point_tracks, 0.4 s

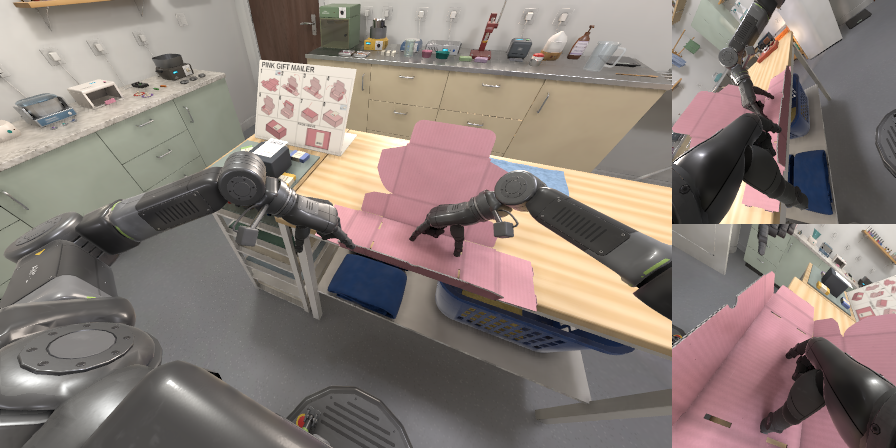R 253 54 609, -2 73 69, -89 -33 32, 69, tips 15 -12 122, 15 101 125, 6 43 74, -10 40 66, -21 39 60. L -23 50 515, 12 62 77, -99 7 10, 72, tips 15 12 123, 15 -105 124, 6 -44 75, -10 -40 66, -22 -39 59. Base. Head 24 44. Camera 1354, -2 -68 -74
0: (448.7, 208.1, 0.527)
1: (450.1, 249.8, 0.595)
2: (415.1, 237.6, 0.624)
3: (0.015, -0.012, 0.122)
4: (0.015, 0.101, 0.125)
5: (0.006, 0.043, 0.074)
6: (-0.010, 0.040, 0.066)
7: (-0.021, 0.039, 0.060)
10: (313.9, 209.3, 0.422)
11: (304.0, 246.9, 0.519)
12: (345.2, 244.3, 0.510)
13: (0.015, 0.012, 0.123)
14: (0.015, -0.105, 0.124)
15: (0.006, -0.044, 0.075)
16: (-0.010, -0.040, 0.066)
17: (-0.022, -0.039, 0.059)
base: (0.000, 0.000, 0.000)
head: (0.420, 0.769)

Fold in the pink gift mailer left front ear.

0: (447.6, 211.5, 0.533)
1: (446.6, 251.6, 0.603)
2: (417.6, 241.4, 0.627)
3: (0.015, -0.008, 0.123)
4: (0.016, 0.091, 0.127)
10: (311.6, 218.9, 0.500)
11: (302.9, 248.3, 0.600)
12: (338.2, 250.9, 0.584)
14: (0.016, -0.106, 0.124)
15: (0.006, -0.043, 0.075)
17: (-0.021, -0.040, 0.059)
